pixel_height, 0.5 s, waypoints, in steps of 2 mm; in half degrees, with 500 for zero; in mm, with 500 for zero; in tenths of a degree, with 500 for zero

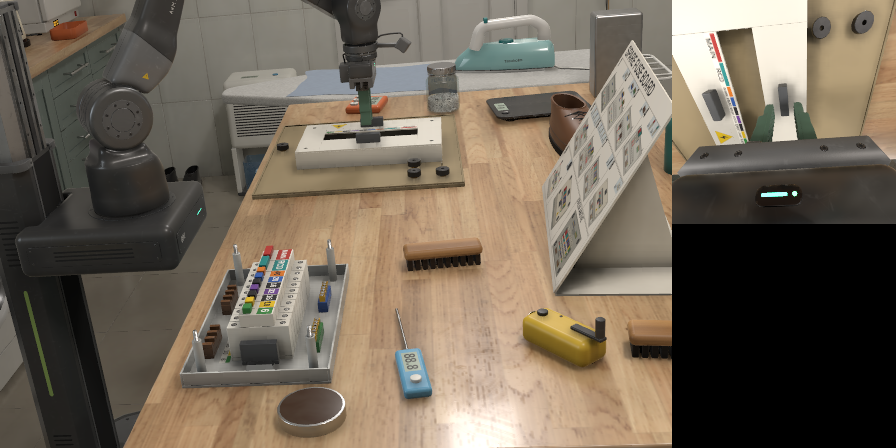R 15 499 1766, 0 100 0, -10 0 -99, 26. Base. Camera 1460, -4 38 92, 100 10 0

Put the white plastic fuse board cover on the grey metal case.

R367136459 B500500500
